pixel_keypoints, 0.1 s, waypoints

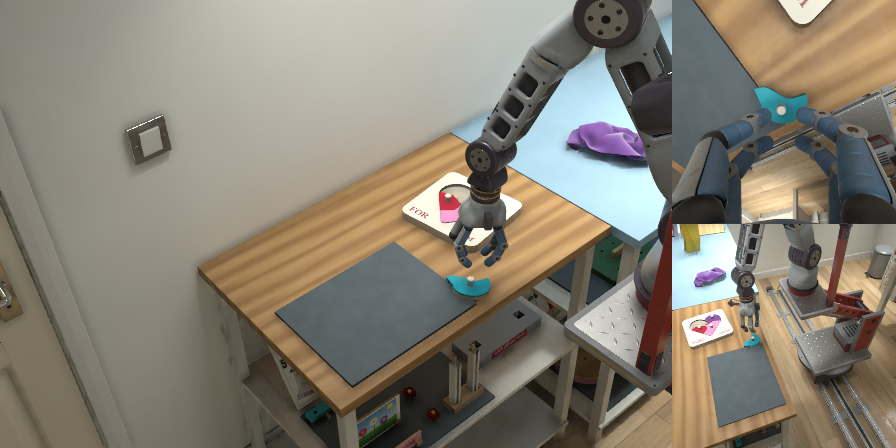R 295 66 1754, -1 81 58, 100 -4 8, 26, tips 18 -21 146, 18 21 146, -18 21 146, -18 -21 147. Base. Camera 2113, -8 -77 -64

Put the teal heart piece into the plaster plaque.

R644490500628559501646560498t500500500i500501500m500500500r500500500 B500500500
